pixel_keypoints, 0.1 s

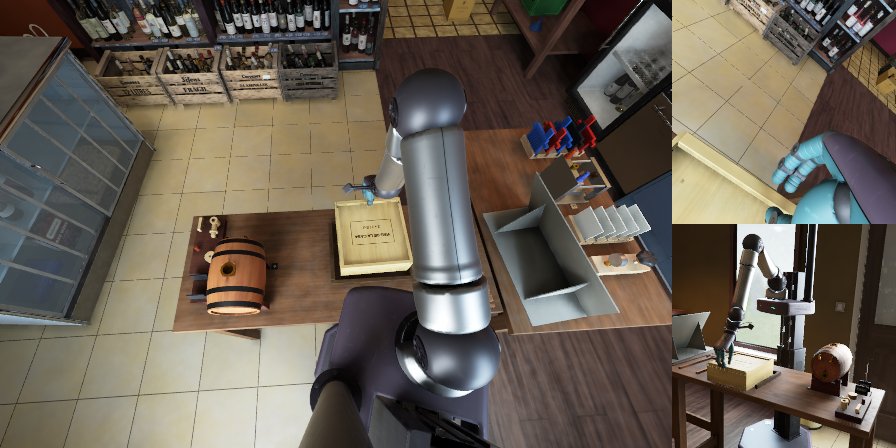R 115 -87 966, 1 54 84, -8 -84 54, 22, tips 16 32 123, 24 69 125, 6 69 125, -10 42 57, -22 41 52. Base. Camera 940, 0 -43 -90

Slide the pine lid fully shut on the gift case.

R540420451536462462533443464t500495500i500499500m500499500r500499505l500499503
